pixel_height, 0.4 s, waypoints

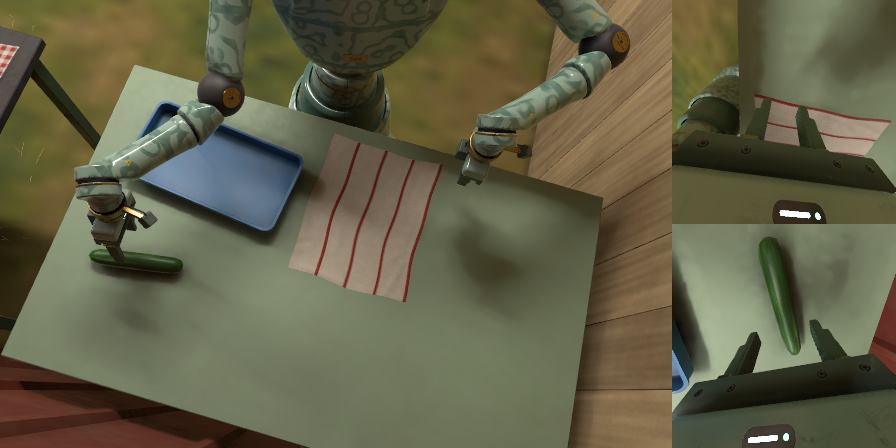R -389 1158 309, -3 96 -27, -11 -28 -95, 69. L 356 1127 474, -1 100 0, -31 0 -95, 36. Base. Camera 1250, 5 95 29, 100 -6 0

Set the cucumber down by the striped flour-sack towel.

R134257027499499500490 L464171122 B500500500
